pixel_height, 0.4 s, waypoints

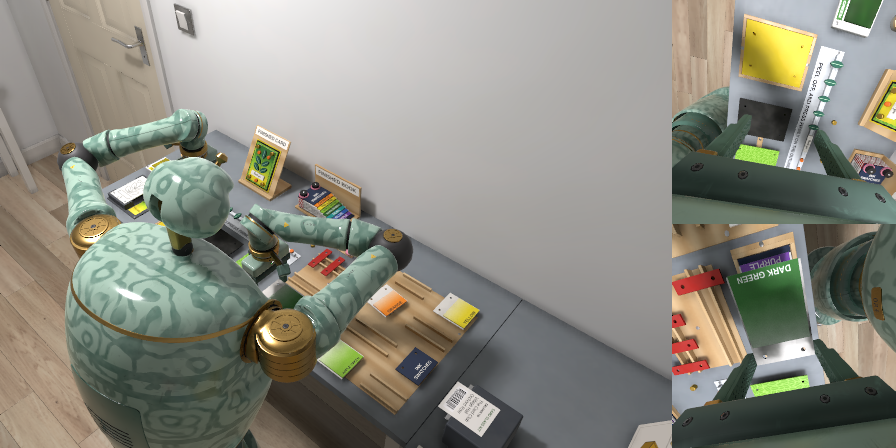R -160 1015 896, 1 100 0, -66 1 -75, 80. L -361 936 1171, 0 100 1, 66 -1 75, 88. Base. Camera 1096, 0 67 74, 100 0 0

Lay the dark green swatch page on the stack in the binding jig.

R268286081500499500495 B500500500
